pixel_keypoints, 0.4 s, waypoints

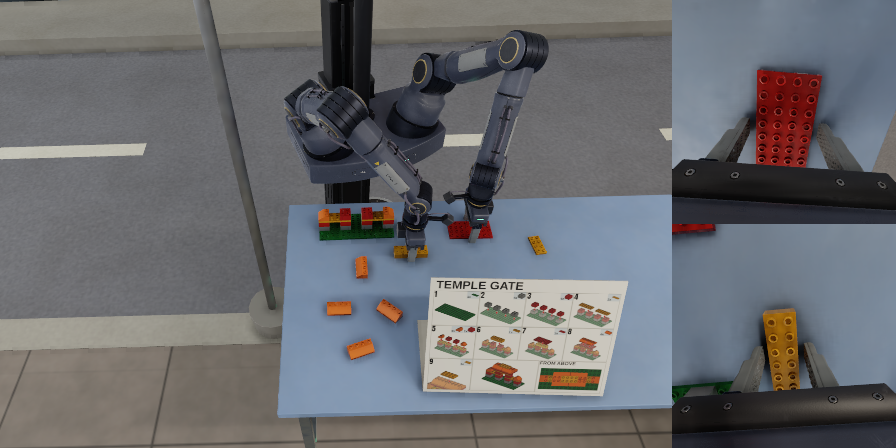R 215 76 1450, 2 64 77, 2 77 -64, 45. L 401 12 1503, 2 64 77, 0 -77 64, 78. Base. Camera 1185, -2 -64 -77

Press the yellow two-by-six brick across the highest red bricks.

R577498500573532491573543509 L640464500630494492634516509 B500500500
